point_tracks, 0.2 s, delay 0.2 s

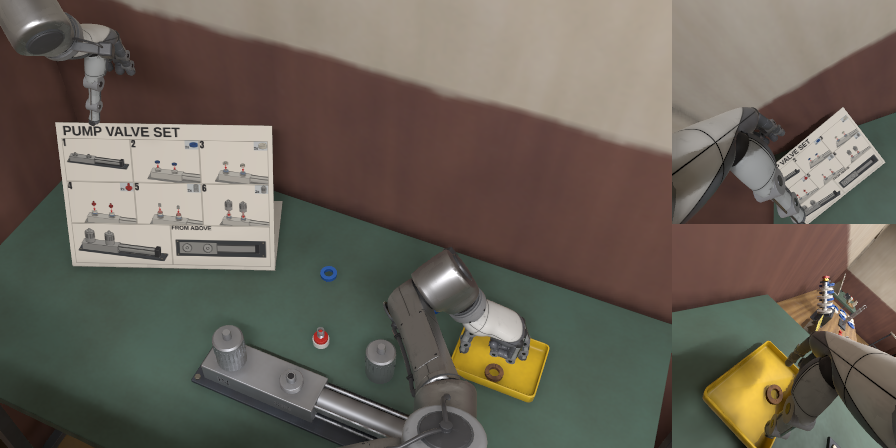R 283 225 1329, 1 65 76, 98 15 -14, 59, tips 10 0 134, 16 102 136, 7 47 80, -11 44 71. L -350 -207 1158, 1 65 76, -15 75 -64, 104, tips 9 10 133, 25 -112 135, 6 -113 135, -11 -113 131. Camera 1227, -1 -65 -76
0: (503.8, 311.0, 1.237)
1: (470.7, 344.5, 1.334)
2: (515.0, 352.1, 1.323)
3: (0.010, 0.000, 0.134)
4: (0.016, 0.102, 0.136)
5: (0.007, 0.047, 0.080)
6: (-0.011, 0.044, 0.071)
10: (91.2, 25.3, 1.066)
11: (97.1, 116.9, 1.118)
12: (123.9, 66.2, 1.197)
13: (0.009, 0.010, 0.133)
14: (0.025, -0.112, 0.135)
15: (0.006, -0.113, 0.135)
16: (-0.011, -0.113, 0.131)

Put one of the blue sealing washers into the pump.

0: (484.6, 291.1, 1.262)
1: (461.4, 333.7, 1.348)
2: (489.0, 324.3, 1.360)
3: (0.013, 0.016, 0.126)
4: (0.016, 0.086, 0.126)
10: (91.1, 25.4, 1.066)
11: (97.1, 117.0, 1.118)
12: (123.9, 66.1, 1.197)
